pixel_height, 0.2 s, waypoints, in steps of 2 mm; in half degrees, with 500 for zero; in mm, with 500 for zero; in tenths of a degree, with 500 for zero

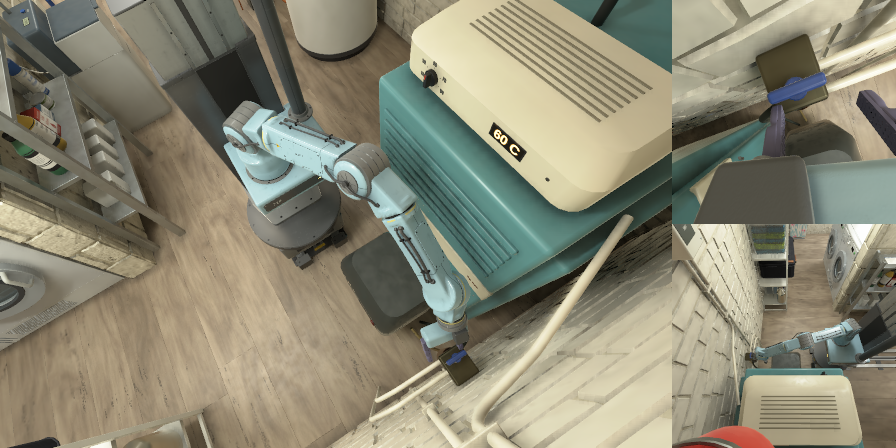R 184 904 33, 21 80 -57, -94 0 -35, 72. Base. Camera 1507, -13 91 39, 99 14 0

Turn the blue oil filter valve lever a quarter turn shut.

R462354301500500500500 B500500500
